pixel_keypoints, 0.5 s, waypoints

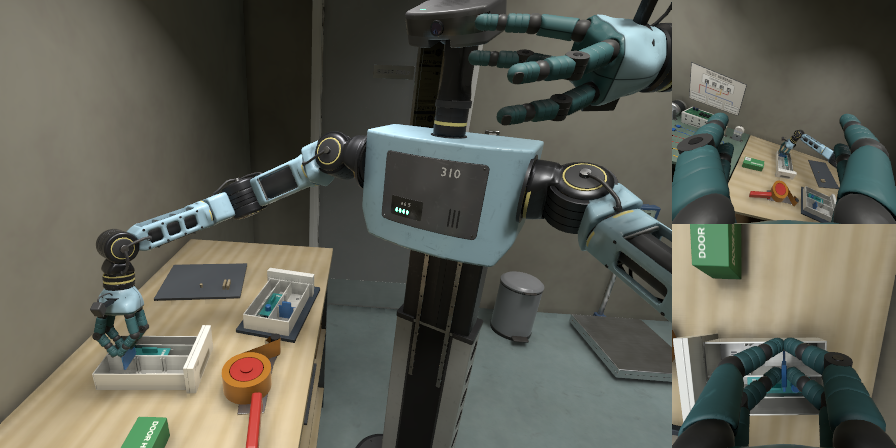R -461 264 815, -3 99 13, -100 -2 -5, 0, tips 19 -6 130, 19 7 130, -19 9 131, -19 -9 131. L 158 -155 366, -100 0 9, 6 -70 71, 112, tips 19 66 131, 19 -66 131, -19 -66 131, -19 66 131. Base. Camera 679, 4 -93 -37

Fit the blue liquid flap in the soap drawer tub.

R285608504293688504283688504t500502499i500496499m500495498r500505498 B500500500
